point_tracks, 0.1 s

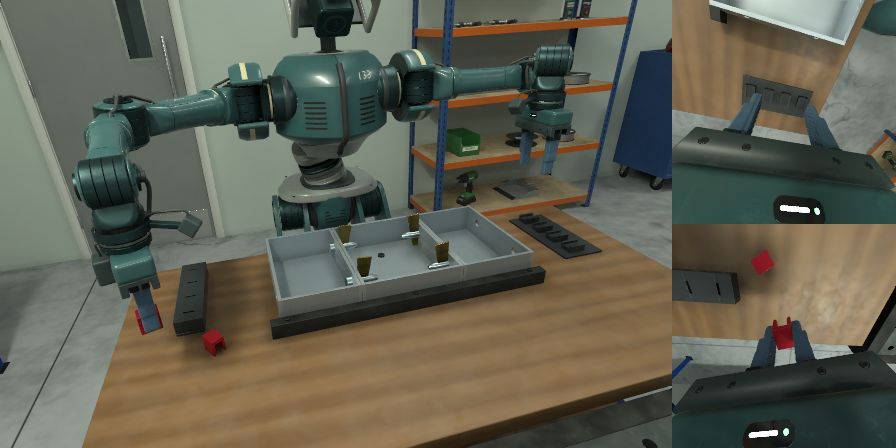R -273 135 601, 4 90 44, 51 36 -78, 23. L 434 -131 897, 5 90 43, -25 -41 88, 60. Base. Camera 489, -5 -90 -44
0: (126.3, 243.5, 0.548)
1: (145.9, 307.9, 0.618)
2: (150.5, 323.5, 0.584)
10: (543.6, 106.4, 0.846)
11: (522.3, 157.9, 0.932)
12: (547.2, 168.1, 0.862)
base: (0.000, 0.000, 0.000)

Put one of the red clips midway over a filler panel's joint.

0: (163.8, 228.8, 0.576)
1: (178.4, 294.3, 0.640)
2: (186.2, 302.8, 0.619)
10: (543.6, 106.5, 0.846)
11: (522.3, 157.9, 0.932)
12: (547.2, 168.1, 0.862)
